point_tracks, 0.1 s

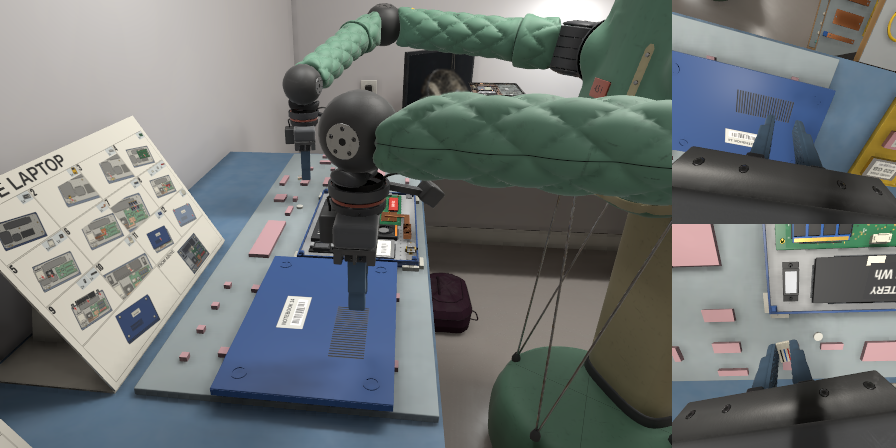R -72 -123 1142, 1 90 44, 7 44 -90, 17. L 28 87 602, 2 90 44, -13 44 -89, 26. Base. Camera 467, -1 -90 -44
0: (303.2, 122.9, 1.089)
1: (305.0, 169.5, 1.158)
2: (305.3, 174.7, 1.125)
10: (357.6, 205.4, 0.549)
11: (355.6, 302.0, 0.582)
12: (358.7, 281.5, 0.622)
base: (0.000, 0.000, 0.000)

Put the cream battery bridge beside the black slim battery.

0: (315.8, 126.7, 1.049)
1: (317.5, 175.9, 1.111)
2: (317.3, 179.0, 1.093)
10: (357.0, 206.0, 0.549)
11: (355.1, 302.6, 0.581)
12: (358.3, 282.0, 0.622)
base: (0.000, 0.000, -0.001)
